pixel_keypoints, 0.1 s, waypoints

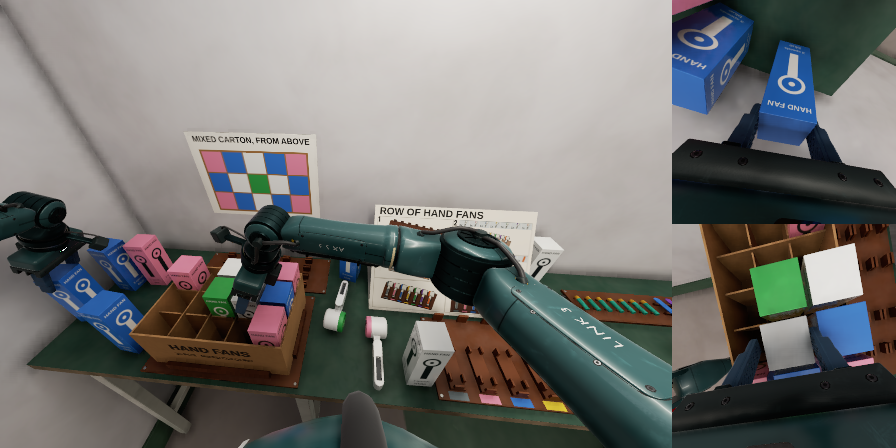R -193 152 492, -40 70 60, 9 -62 78, 64. L -668 129 545, -41 75 53, 4 59 -81, 55. Base. Head 5 36. Camera 578, 0 -81 -59

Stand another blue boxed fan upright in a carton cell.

R423549494404623501418577491 L194493428195569438224537434 B500500500 E501500
